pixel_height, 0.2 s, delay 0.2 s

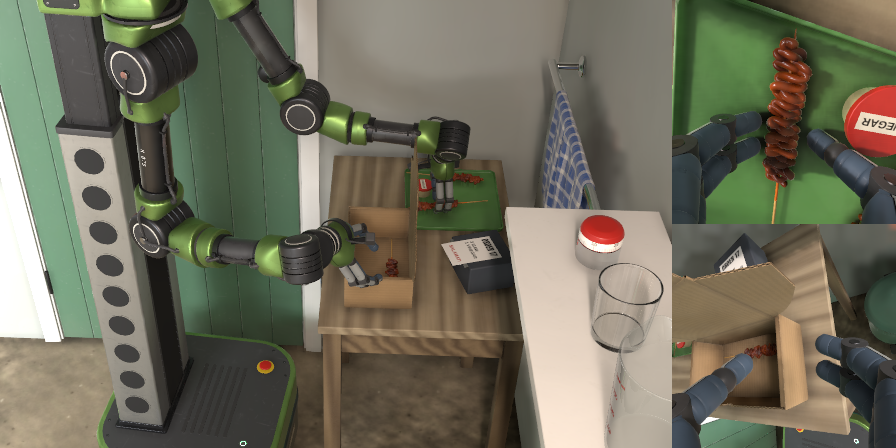R 73 1170 1381, 59 72 37, -4 48 -88, 50, tips 0 -34 146, 12 33 147, -12 33 147. L 255 1335 1806, 0 100 0, -15 0 99, 36, tips 0 27 146, 12 -26 146, -12 -26 146. Base. Camera 1357, 0 61 79, 100 0 0

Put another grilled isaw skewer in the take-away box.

Rt500500500i500500500m500500500 L438201022500500500481t500489500i500511500m500511500 B500500500
